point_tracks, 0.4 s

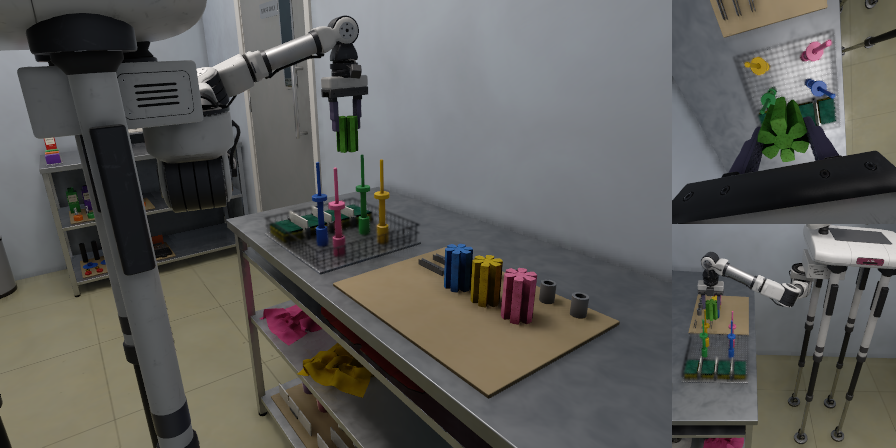R 27 -254 1174, 5 94 34, -86 21 -47, 53. Base. Camera 471, -5 -94 -33
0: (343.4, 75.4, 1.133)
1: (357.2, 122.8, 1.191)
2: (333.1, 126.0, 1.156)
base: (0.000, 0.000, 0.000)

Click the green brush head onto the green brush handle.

0: (355.0, 75.7, 1.146)
1: (365.9, 122.8, 1.202)
2: (346.6, 125.4, 1.173)
